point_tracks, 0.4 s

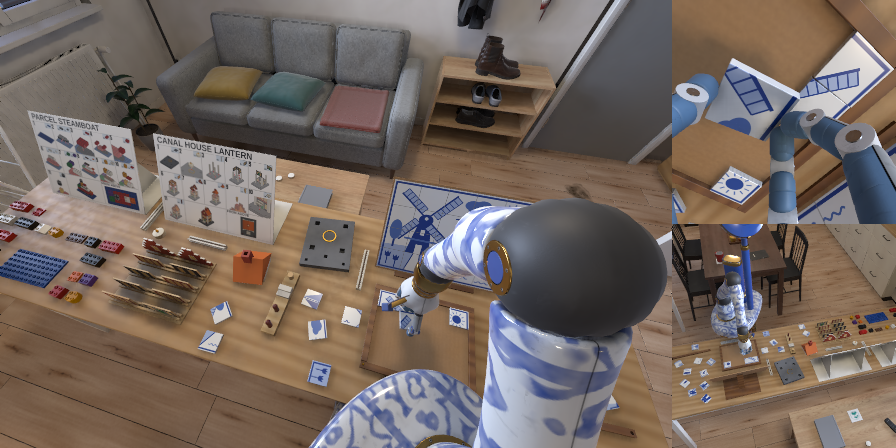R 195 226 718, -1 59 80, 12 -80 59, 32, tips 0 -57 149, 5 4 145, -9 3 147. Base. Head 45 54. Camera 789, 0 -59 -81
0: (420.6, 290.5, 0.621)
1: (409.2, 318.3, 0.702)
2: (408.4, 298.8, 0.733)
3: (0.000, -0.057, 0.149)
4: (0.005, 0.004, 0.145)
5: (-0.009, 0.003, 0.147)
base: (0.000, 0.000, 0.000)
head: (0.785, 0.936)

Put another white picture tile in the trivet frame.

0: (437.5, 290.5, 0.656)
1: (424.0, 314.3, 0.741)
2: (424.9, 301.4, 0.763)
3: (0.000, -0.054, 0.148)
4: (0.002, 0.000, 0.143)
5: (-0.006, 0.002, 0.146)
